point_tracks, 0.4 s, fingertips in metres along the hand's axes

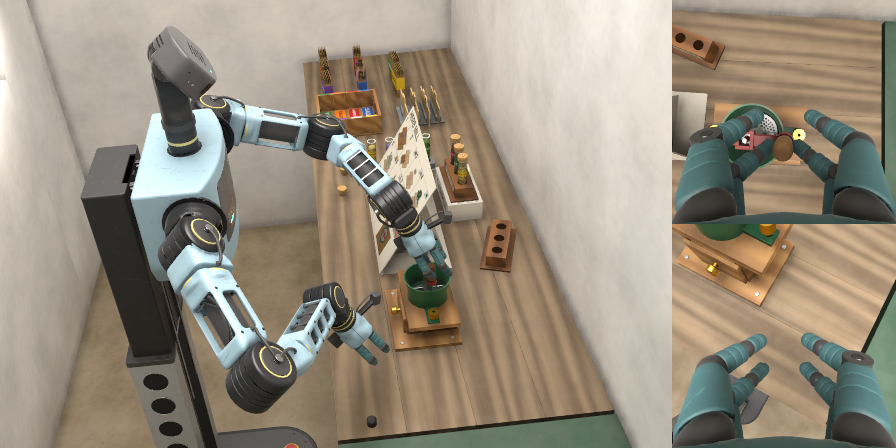R 78 269 1722, 46 53 72, 54 47 -70, 35, tips 18 -25 131, 19 26 131, -19 26 131, -19 -25 131. L 231 96 1786, 51 66 56, 11 59 -80, 41, tips 18 29 131, 19 -29 131, -19 -17 130, -19 16 129. Base. Camera 2175, -8 -80 -60
0: (346.2, 322.2, 1.636)
1: (363.7, 339.0, 1.741)
2: (378.1, 353.6, 1.703)
3 thumb: (0.018, -0.025, 0.131)
4 index: (0.019, 0.026, 0.131)
5 middle: (-0.019, 0.026, 0.131)
6 ring: (-0.019, -0.025, 0.131)
10: (412.8, 230.8, 1.720)
11: (439.7, 274.1, 1.762)
12: (433.9, 257.0, 1.811)
13 thumb: (0.018, 0.029, 0.131)
14 index: (0.019, -0.029, 0.131)
15 middle: (-0.019, -0.017, 0.130)
16 ring: (-0.019, 0.016, 0.129)
base: (0.000, 0.000, 0.000)

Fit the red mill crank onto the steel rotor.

0: (346.1, 322.2, 1.636)
1: (363.6, 339.1, 1.741)
2: (378.2, 353.7, 1.703)
5 middle: (-0.019, 0.025, 0.132)
10: (413.0, 234.8, 1.727)
11: (439.8, 277.8, 1.769)
12: (434.0, 260.6, 1.818)
15 middle: (-0.019, -0.004, 0.124)
16 ring: (-0.019, 0.004, 0.124)
